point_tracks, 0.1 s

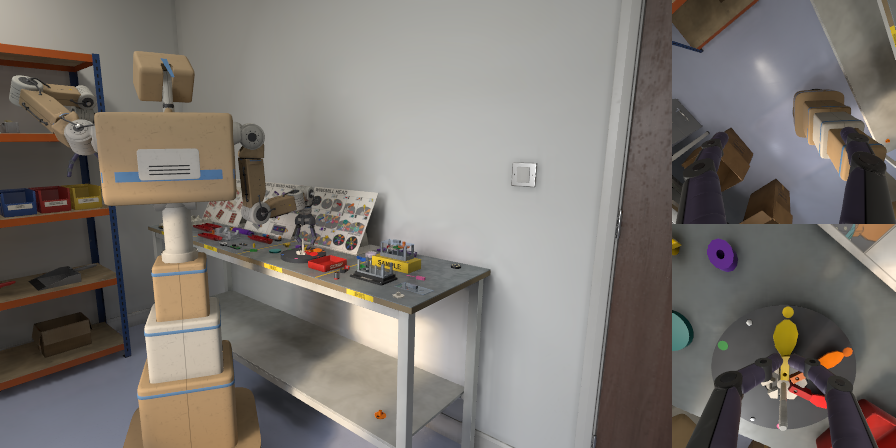R -135 98 1931, 1 98 19, 97 4 -23, 5, tips 0 -9 145, 0 12 146. L -1006 -208 1771, 1 98 19, 96 -6 26, 126, tips 0 75 146, 0 -74 147. Base. Camera 501, -1 -98 -19
0: (304.2, 218.5, 1.908)
1: (302.1, 244.9, 1.933)
2: (307.4, 245.2, 1.928)
3: (0.000, -0.009, 0.145)
4: (0.000, 0.012, 0.146)
10: (85.1, 142.3, 1.748)
11: (108.2, 171.6, 1.790)
12: (68.4, 172.7, 1.751)
13: (0.000, 0.075, 0.146)
14: (0.000, -0.074, 0.147)
base: (0.000, 0.000, 0.000)

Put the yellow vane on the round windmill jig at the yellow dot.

0: (304.1, 219.4, 1.909)
1: (302.5, 245.8, 1.934)
2: (306.8, 246.0, 1.929)
3: (0.000, 0.000, 0.141)
4: (0.000, -0.003, 0.139)
10: (85.1, 142.2, 1.748)
11: (108.2, 171.6, 1.790)
12: (68.4, 172.7, 1.751)
